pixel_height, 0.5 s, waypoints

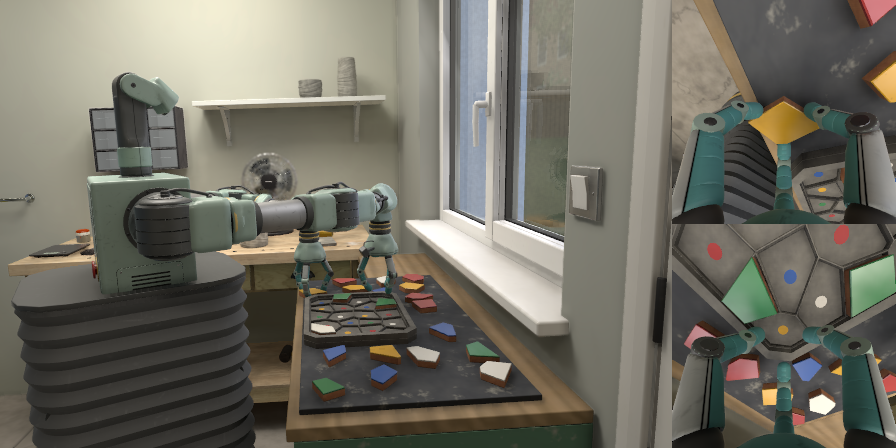R 112 388 1298, 0 100 0, -45 0 90, 50, tips 0 -33 146, 29 16 146, -29 16 147. L -88 424 1400, 0 100 0, 96 0 29, 55, tips 0 34 146, 30 -18 146, -32 -18 146. Base. Camera 456, -1 16 99, 100 4 0

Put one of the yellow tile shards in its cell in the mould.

R390288073500497500515t500493500i507504500m493504500 L311280060500502500485t500490497i486506496m514508495 B500500500
